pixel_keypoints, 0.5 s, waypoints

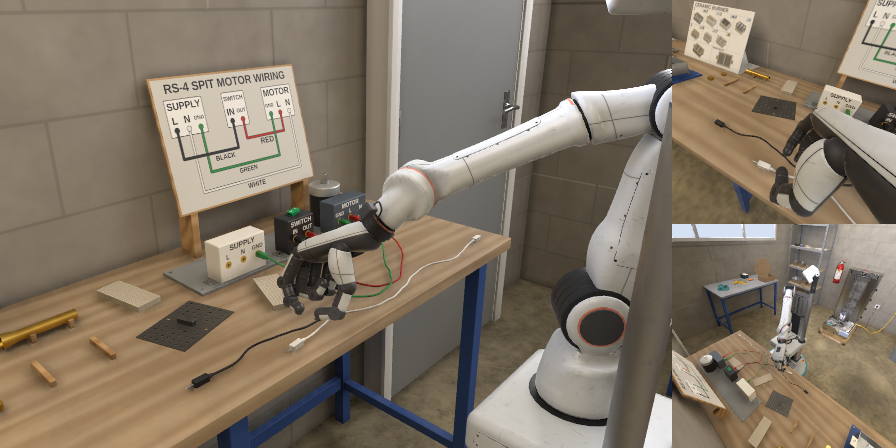R -48 166 1009, -22 98 0, -83 -19 53, 10, tips 24 44 155, 25 89 157, 9 62 105, -14 57 94, -30 56 84. Base. Camera 1407, -1 -93 -36

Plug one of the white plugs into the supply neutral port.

R477576486466679488455672486t500502500i500498500m500500500r500500500l500501499
